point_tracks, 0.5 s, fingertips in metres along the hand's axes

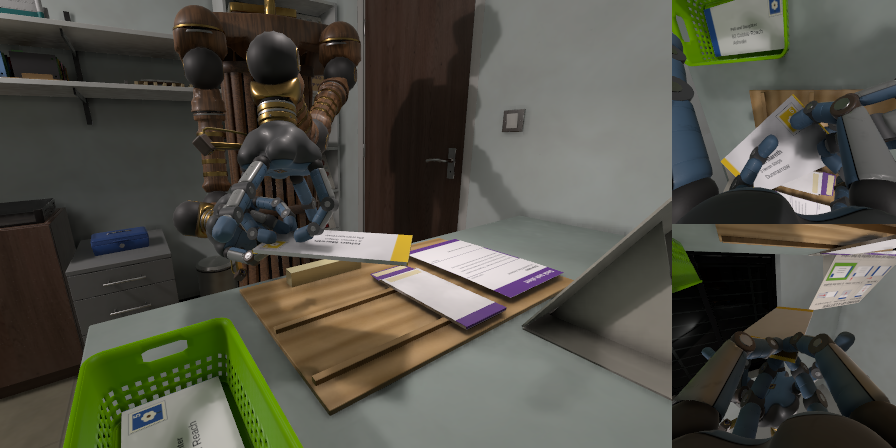R -88 16 562, 82 10 -56, 36 -85 37, 6, tips 0 -13 176, 11 -3 176, -1 12 176, -12 1 176. L -77 28 492, 7 100 -4, -95 8 31, 31, tips 0 25 162, 146 0 157, 0 -26 163, -146 0 158. Base. Camera 330, -2 -96 -26
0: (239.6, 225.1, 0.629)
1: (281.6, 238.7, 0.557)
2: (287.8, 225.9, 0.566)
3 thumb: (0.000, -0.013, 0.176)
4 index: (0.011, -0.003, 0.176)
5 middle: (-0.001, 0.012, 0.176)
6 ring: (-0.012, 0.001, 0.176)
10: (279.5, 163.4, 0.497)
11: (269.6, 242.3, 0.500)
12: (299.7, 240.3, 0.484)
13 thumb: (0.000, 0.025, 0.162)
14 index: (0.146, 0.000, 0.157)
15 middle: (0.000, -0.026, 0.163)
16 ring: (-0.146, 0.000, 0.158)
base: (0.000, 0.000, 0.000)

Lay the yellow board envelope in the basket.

0: (239.4, 224.5, 0.629)
1: (282.0, 236.4, 0.557)
2: (286.8, 226.5, 0.565)
3 thumb: (-0.006, 0.017, 0.152)
4 index: (-0.024, 0.019, 0.146)
5 middle: (0.016, -0.027, 0.141)
6 ring: (0.025, -0.020, 0.143)
10: (283.0, 140.3, 0.488)
11: (272.3, 220.6, 0.491)
12: (303.3, 217.9, 0.475)
13 thumb: (0.000, 0.026, 0.163)
14 index: (0.145, 0.000, 0.158)
15 middle: (0.000, -0.025, 0.163)
16 ring: (-0.145, 0.000, 0.158)
